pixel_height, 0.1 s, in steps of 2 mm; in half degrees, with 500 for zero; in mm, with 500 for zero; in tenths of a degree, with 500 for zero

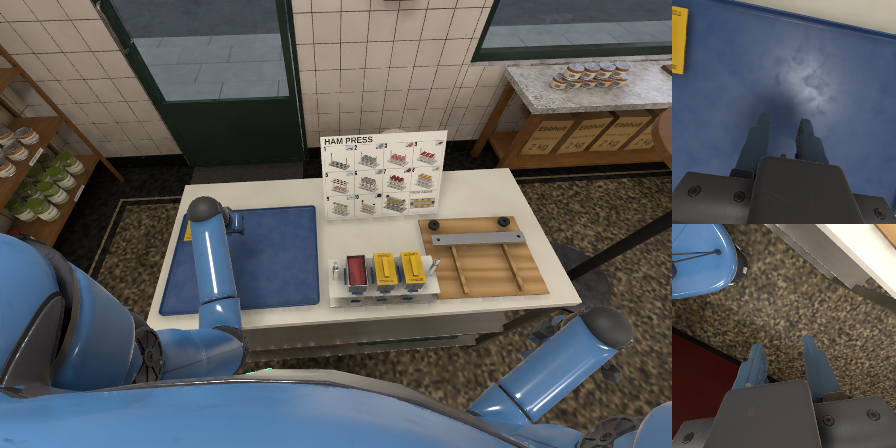R 490 762 127, 0 100 0, 65 0 76, 40. L -316 765 472, -2 94 34, 100 0 7, 30. Base. Camera 1744, 0 84 55, 100 0 0

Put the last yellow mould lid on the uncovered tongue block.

R532347491 L222228483502499500500
